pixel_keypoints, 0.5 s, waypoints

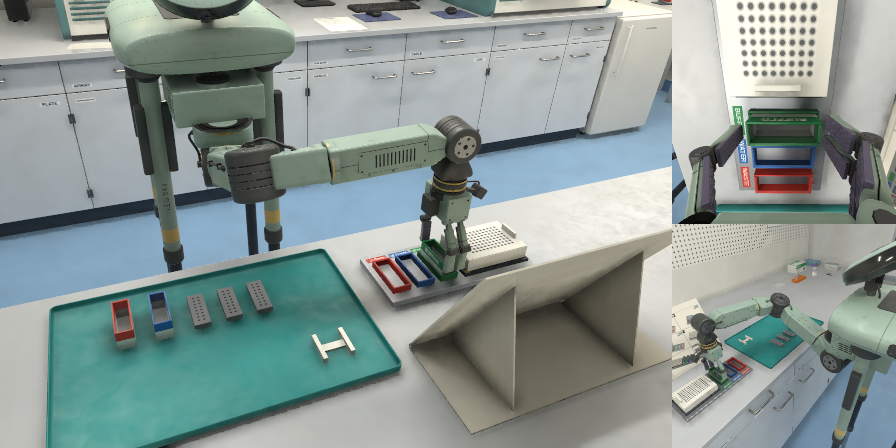R 209 55 1116, -3 84 54, 39 51 -77, 98. Base. Camera 1600, 3 -84 -54

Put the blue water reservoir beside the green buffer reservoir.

R572454463551509467580558464 B499500500
